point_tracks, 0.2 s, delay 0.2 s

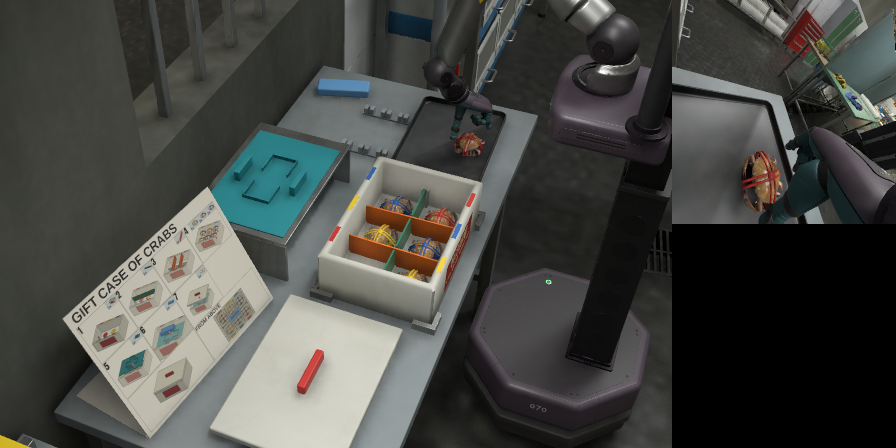R 359 -249 2254, 5 79 62, 91 -29 30, 66, tips 15 -9 124, 15 99 126, 6 44 74, -10 40 66, -21 39 59. Base. Camera 1429, 0 -73 -69
0: (473.5, 88.5, 2.180)
1: (456.9, 132.8, 2.241)
2: (485.0, 124.5, 2.267)
3: (0.015, -0.009, 0.124)
4: (0.015, 0.099, 0.126)
5: (0.006, 0.044, 0.074)
6: (-0.010, 0.040, 0.066)
7: (-0.021, 0.039, 0.059)
base: (0.000, 0.000, 0.000)

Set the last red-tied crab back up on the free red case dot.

0: (471.6, 101.9, 2.208)
1: (455.1, 145.4, 2.269)
2: (482.7, 137.1, 2.296)
4: (0.015, 0.102, 0.125)
